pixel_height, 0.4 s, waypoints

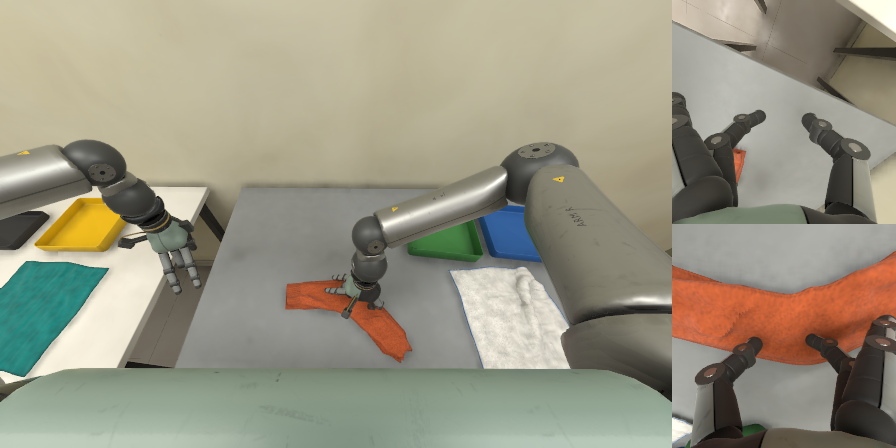R 72 669 217, 0 100 -1, -88 0 48, 50, tips 0 -35 145, 23 98 133, 0 33 147, -23 98 133. L -399 550 302, 0 100 0, -33 0 94, 42, tips 0 30 145, 23 -102 129, 0 -29 147, -23 -103 129. Base. Head 0 53. Camera 695, 0 80 60, 100 0 0

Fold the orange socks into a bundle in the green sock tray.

R359300018500500500499t500500500i500504496m500500500r500504496 L191254145500500500500t500500500i500500500m500500500r500500500 B500500500
